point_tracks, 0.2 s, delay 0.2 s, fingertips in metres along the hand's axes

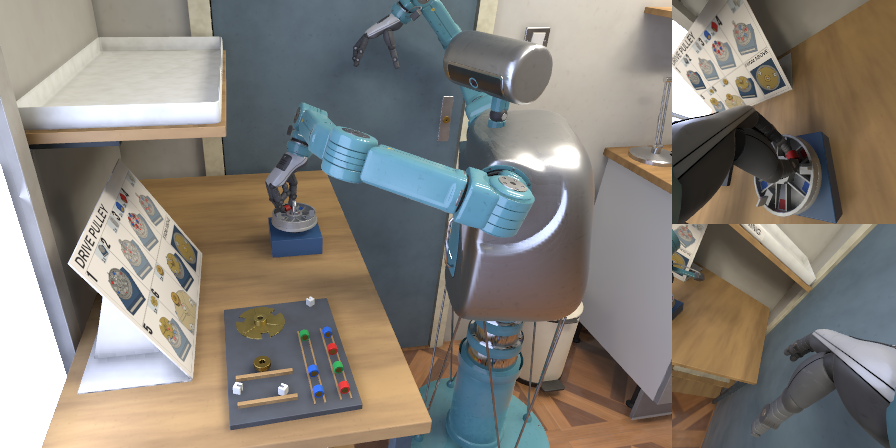R 117 -464 1488, -2 88 48, -98 -12 18, 96, tips 15 -12 123, 21 106 124, 4 106 125. L -126 -48 1301, 12 81 57, 73 -46 50, 6, tips 16 -32 124, 16 -60 125, 7 -45 62. Base. Camera 694, 2 -88 -48
0: (378.1, 18.1, 1.430)
1: (395.5, 63.8, 1.478)
2: (355.7, 61.1, 1.498)
3 thumb: (0.015, -0.012, 0.123)
4 index: (0.021, 0.106, 0.124)
5 middle: (0.004, 0.106, 0.125)
10: (276.5, 162.3, 1.232)
11: (289.1, 201.8, 1.307)
12: (281.1, 206.3, 1.294)
13 thumb: (0.016, -0.032, 0.124)
14 index: (0.016, -0.060, 0.125)
15 middle: (0.007, -0.045, 0.062)
base: (0.000, 0.000, 0.000)

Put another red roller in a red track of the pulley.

10: (276.6, 159.9, 1.228)
11: (289.2, 199.2, 1.305)
12: (280.8, 204.0, 1.291)
14 index: (0.016, -0.062, 0.125)
15 middle: (0.007, -0.045, 0.064)
